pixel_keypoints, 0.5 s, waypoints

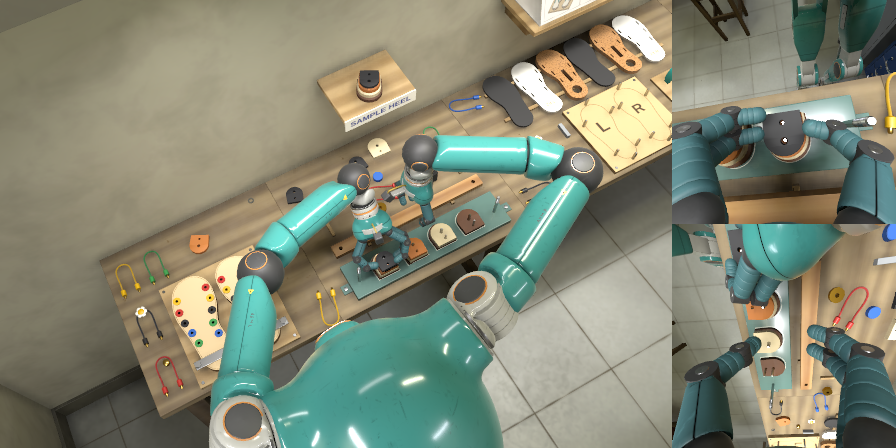R 181 -33 1514, 6 46 89, -46 -77 43, 50, tips 0 -34 145, 12 33 147, -12 33 146. L 119 95 1548, 34 82 46, -93 36 5, 36, tips 0 27 129, 12 -25 130, -12 -27 130. Base. Camera 1475, -6 -47 -88

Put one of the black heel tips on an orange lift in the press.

R580437500587497499569458501t500500500i500500500m500500500 L533498504540566504560554504i500500500m500500500 B500500500
